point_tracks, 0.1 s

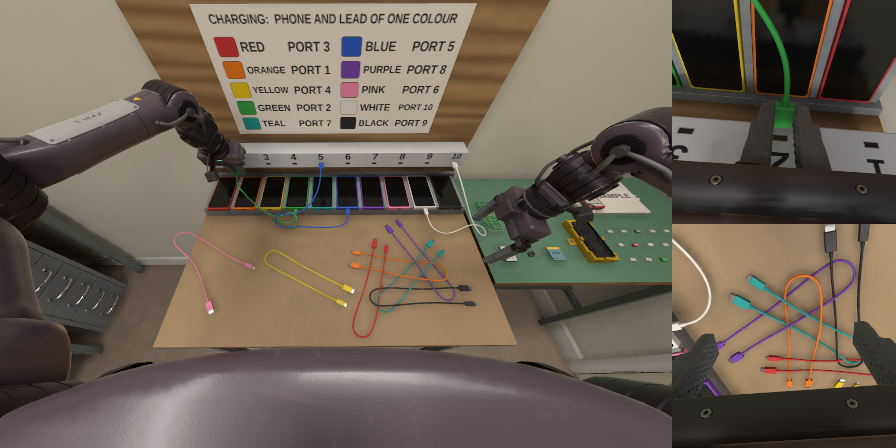R 358 30 540, -25 52 82, -12 82 -56, 110. L -313 -172 712, 0 20 98, -100 1 0, 15. Base. Head 0 55. Camera 638, 0 -57 -82
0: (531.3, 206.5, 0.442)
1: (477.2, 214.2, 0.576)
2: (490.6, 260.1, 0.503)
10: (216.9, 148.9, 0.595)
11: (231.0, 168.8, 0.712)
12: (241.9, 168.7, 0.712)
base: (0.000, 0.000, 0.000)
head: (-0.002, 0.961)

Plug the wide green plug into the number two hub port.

0: (531.6, 206.7, 0.441)
1: (477.3, 214.3, 0.576)
2: (490.8, 260.3, 0.503)
10: (216.9, 148.6, 0.594)
11: (233.4, 168.4, 0.712)
12: (239.7, 168.3, 0.712)
